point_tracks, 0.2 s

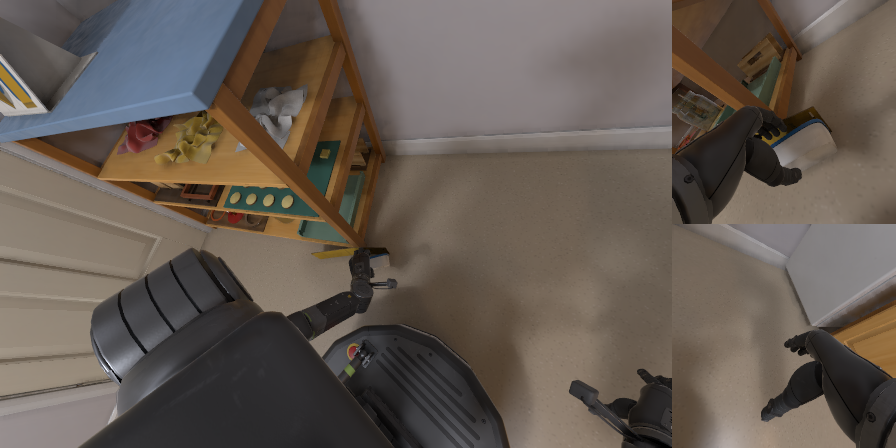R 557 330 465, 37 37 85, 79 -61 -8, 96, tips 15 -12 123, 21 106 124, 4 106 125, -13 107 122, -28 104 102. L 130 154 919, 34 19 92, 21 94 -27, 63, tips 15 -8 125, 21 -86 125, 4 -86 125, -13 -87 122, -28 -89 109. Base. Head 47 45. Camera 994, -37 -37 -85
0: (672.3, 411.4, 0.363)
1: (595.0, 409.1, 0.469)
2: (647.1, 375.7, 0.461)
3: (0.015, -0.012, 0.123)
4: (0.021, 0.106, 0.124)
5: (0.004, 0.106, 0.125)
6: (-0.013, 0.107, 0.122)
7: (-0.028, 0.104, 0.102)
10: (361.1, 261.9, 0.809)
11: (371.4, 273.9, 0.908)
12: (366.0, 252.6, 0.930)
13: (0.015, -0.008, 0.125)
14: (0.021, -0.086, 0.125)
15: (0.004, -0.086, 0.125)
16: (-0.013, -0.087, 0.122)
17: (-0.028, -0.089, 0.109)
base: (0.000, 0.000, 0.000)
head: (0.820, 0.784)

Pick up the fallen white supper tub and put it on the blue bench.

0: (672.4, 411.4, 0.363)
1: (595.0, 409.1, 0.469)
2: (647.2, 375.7, 0.461)
10: (362.7, 261.8, 0.829)
11: (372.3, 273.7, 0.928)
12: (367.0, 252.7, 0.951)
13: (0.015, -0.007, 0.125)
15: (0.003, -0.086, 0.125)
17: (-0.028, -0.089, 0.110)
head: (0.817, 0.784)
